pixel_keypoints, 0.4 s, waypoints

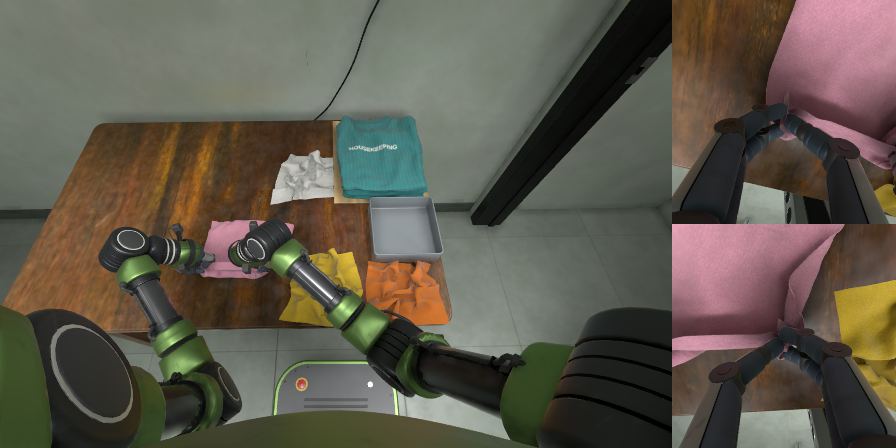R -213 115 851, -1 36 93, 100 -2 1, 0, tips 0 -8 146, 12 4 147, -12 6 147. L -372 115 851, -1 36 93, 96 -25 11, 0, tips 0 8 146, 12 -5 147, -12 -5 147. Base. Head 0 60. Camera 859, 0 -50 -87

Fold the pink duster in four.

R412538489420555491427556490t500513494i500491495m500490496 L345538486368555488361558488t500488494i500511495m500509496 B500500500 E501500
